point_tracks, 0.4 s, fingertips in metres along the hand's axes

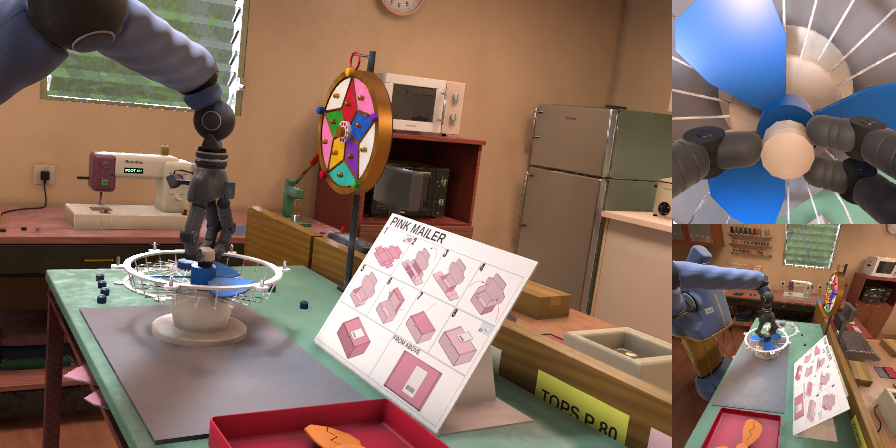R -253 66 1414, -10 98 16, 27 -13 95, 26, tips 0 -25 159, 15 23 160, -15 24 160. Base. Camera 1333, 10 -98 -16
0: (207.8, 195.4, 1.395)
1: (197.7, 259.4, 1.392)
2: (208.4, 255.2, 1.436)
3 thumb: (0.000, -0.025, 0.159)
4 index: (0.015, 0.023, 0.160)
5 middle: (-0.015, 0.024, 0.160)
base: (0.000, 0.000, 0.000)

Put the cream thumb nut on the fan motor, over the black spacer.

0: (207.2, 195.2, 1.397)
1: (195.2, 257.3, 1.407)
2: (210.5, 256.8, 1.425)
3 thumb: (0.000, -0.019, 0.156)
4 index: (0.015, 0.018, 0.158)
5 middle: (-0.015, 0.017, 0.156)
